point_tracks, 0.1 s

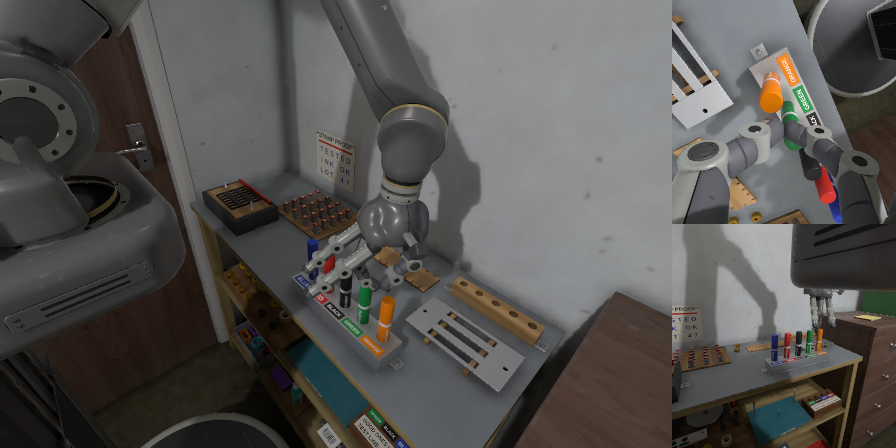R 80 103 591, -9 84 54, -98 2 -19, 0, tips 0 -12 175, 30 129 153, 0 9 176, -30 126 155. Base. Camera 584, 2 -83 -55
0: (391.5, 224.4, 0.526)
1: (384.7, 279.8, 0.592)
2: (374.1, 280.4, 0.589)
3: (0.000, -0.012, 0.175)
4: (0.030, 0.129, 0.153)
5: (0.000, 0.009, 0.176)
6: (-0.030, 0.126, 0.155)
base: (0.000, 0.000, 0.000)

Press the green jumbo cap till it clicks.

0: (378.0, 217.5, 0.546)
1: (372.8, 271.9, 0.613)
2: (362.4, 272.4, 0.609)
3: (0.000, -0.011, 0.175)
4: (0.030, 0.128, 0.153)
5: (0.000, 0.007, 0.176)
6: (-0.030, 0.126, 0.156)
